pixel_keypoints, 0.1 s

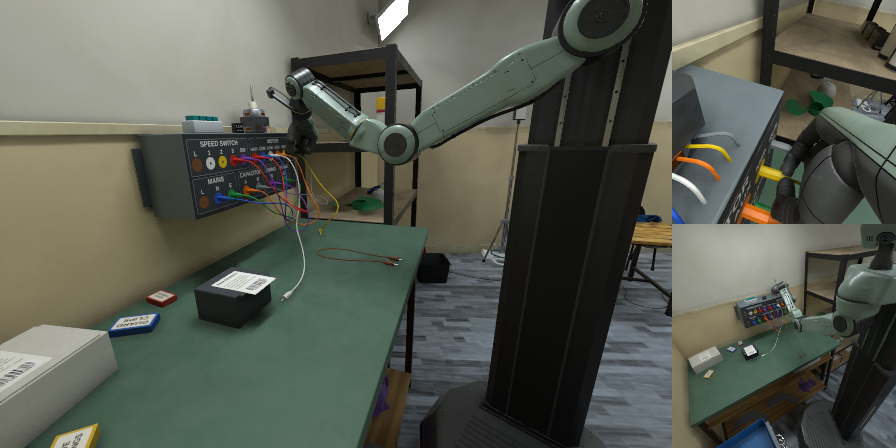R -153 -233 1054, -37 86 35, 41 -18 89, 0, tips 20 46 128, 25 64 131, 8 54 76, -13 52 68. Base. Camera 1173, -3 -96 -28

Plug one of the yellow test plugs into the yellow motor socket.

R466351502453400500456401500t505524484i505477483m500500500r500500500 B500500500
